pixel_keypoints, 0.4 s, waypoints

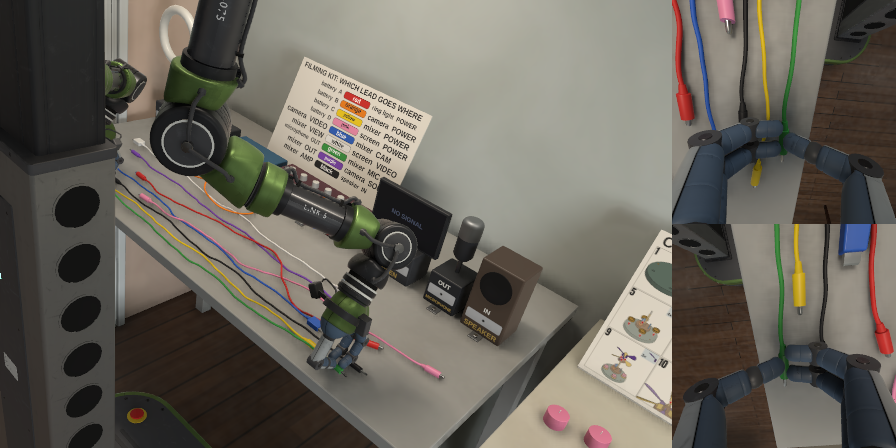R -5 239 1033, -18 84 51, 67 -27 69, 0, tips 0 -8 127, 12 9 131, -12 9 130. L -552 -106 1415, -18 85 50, -66 28 -70, 0, tips 0 8 128, 12 -10 132, -12 -10 131. Base. Camera 742, 18 -85 -50

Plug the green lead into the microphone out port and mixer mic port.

R512622499496708501502702498t500512493i500485489m500486490 L265353500263425502269424498t500488492i500512492m500513492 B500500500
